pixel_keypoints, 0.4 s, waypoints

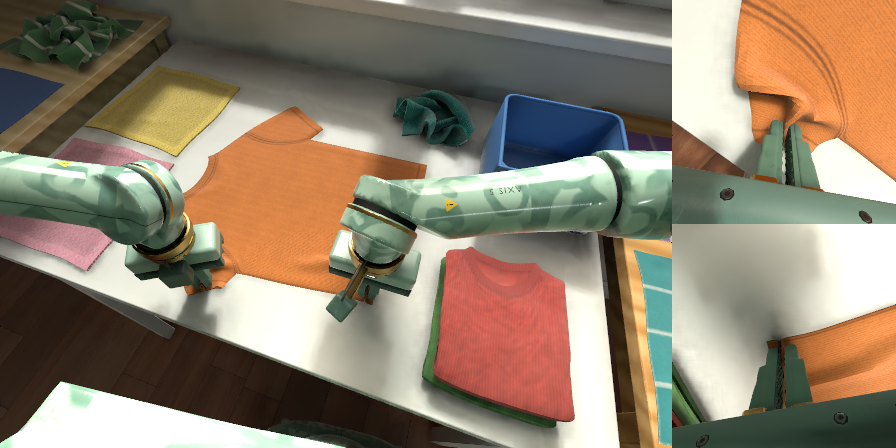R 50 103 512, 0 54 84, -95 -27 17, 5. L -215 88 522, -2 54 84, 98 -17 12, 5. Base. Head 12 57. Camera 501, 0 -54 -84

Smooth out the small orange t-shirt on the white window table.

R536544506538601504520593505 L335526507372580504359583505 B500500500
